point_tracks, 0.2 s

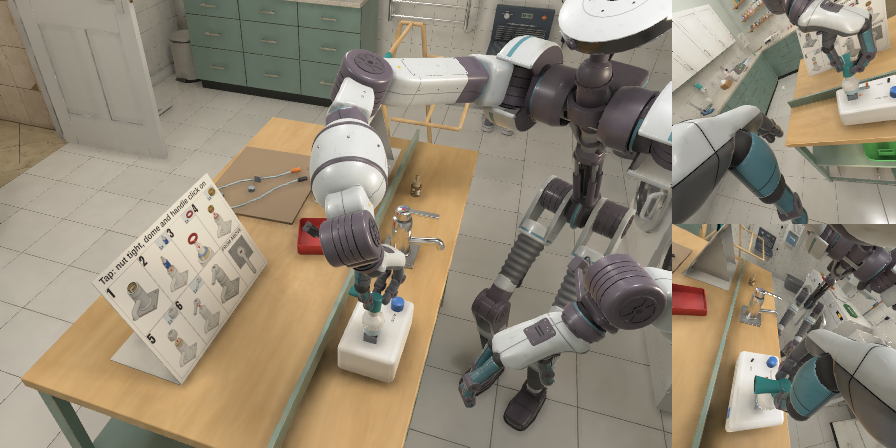R 80 150 1059, -6 81 59, 72 -37 58, 17, tips 22 39 152, 34 77 154, 9 76 154. L 289 269 872, 0 79 62, 98 -11 14, 119, tips 22 14 152, 30 -130 154, 6 -130 154. Base. Camera 985, 0 -78 -62
0: (380.7, 251.0, 0.989)
1: (368.2, 300.8, 1.048)
2: (380.5, 292.5, 1.070)
3: (0.022, 0.039, 0.152)
4: (0.034, 0.077, 0.154)
5: (0.009, 0.076, 0.154)
10: (523.1, 336.4, 0.798)
11: (545.3, 376.7, 0.882)
12: (467.7, 389.1, 0.862)
13: (0.022, 0.014, 0.152)
14: (0.030, -0.130, 0.154)
15: (0.006, -0.130, 0.154)
base: (0.000, 0.000, 0.000)

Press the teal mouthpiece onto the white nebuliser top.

0: (376.0, 256.3, 0.983)
1: (370.0, 302.0, 1.053)
2: (377.4, 296.3, 1.065)
3: (0.026, 0.069, 0.141)
4: (0.031, 0.059, 0.148)
5: (0.007, 0.060, 0.147)
10: (523.0, 337.1, 0.798)
11: (545.2, 377.2, 0.882)
12: (467.6, 389.7, 0.862)
